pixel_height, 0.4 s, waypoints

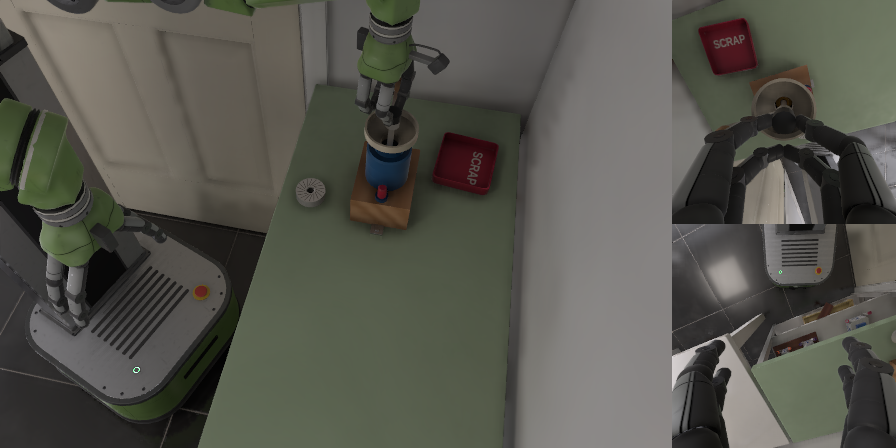R -303 682 365, 0 100 0, 53 0 85, 126, tips 18 -74 147, 18 74 147, -18 74 147, -18 -74 147. L 74 684 661, 0 100 -1, -50 0 -87, 21, tips 18 18 146, 18 -19 147, -18 -5 142, -18 5 142. Base. Camera 918, 0 84 54, 100 0 0

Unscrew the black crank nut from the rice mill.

R111268236 L382107233500488501484t500461476i500553459m500537471r500462471 B500500500
